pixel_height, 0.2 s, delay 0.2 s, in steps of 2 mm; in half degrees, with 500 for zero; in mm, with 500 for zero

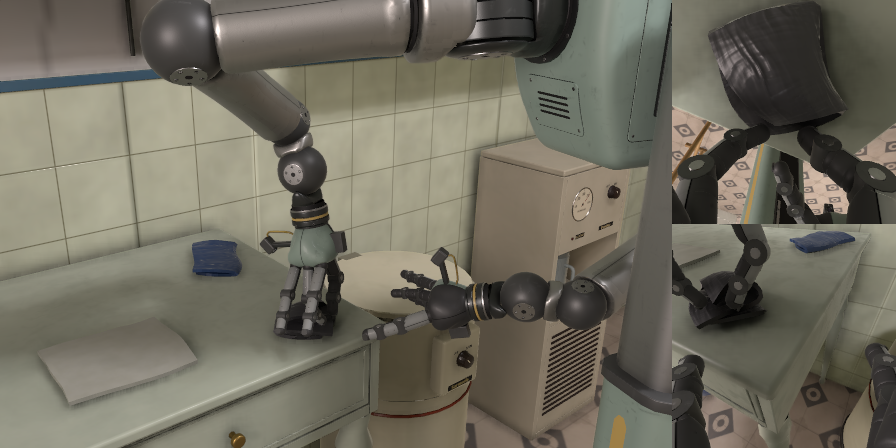R 87 527 1008, -88 30 37, 37 -3 93, 126, tips 0 -76 145, 23 102 130, 0 74 147, -23 103 129. L -15 507 973, 16 98 -12, 45 4 89, 21, tips 0 20 145, 23 -103 129, 0 -19 147, -23 -102 129. Camera 1393, 0 34 94, 100 0 0

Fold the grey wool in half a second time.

R386311433t500500500i500502497m500500500r500500500 L320314442500500500501t500500500i500500500m500500500r500499500
